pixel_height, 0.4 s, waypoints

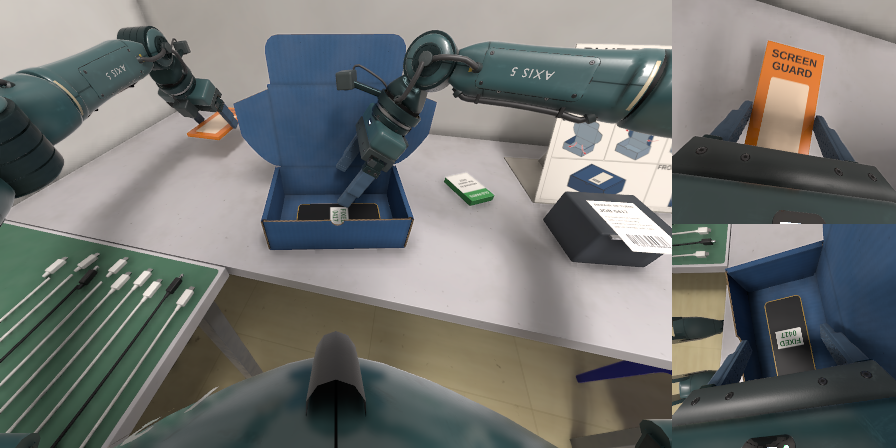R 16 264 373, -52 85 -2, -2 1 100, 96. L -303 271 640, 12 83 54, 97 0 -23, 85. Base. Head 0 45. Camera 364, 0 71 71, 100 0 0

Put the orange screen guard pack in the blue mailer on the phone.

R404177115502490483502 L188111153499538500496 B500500500
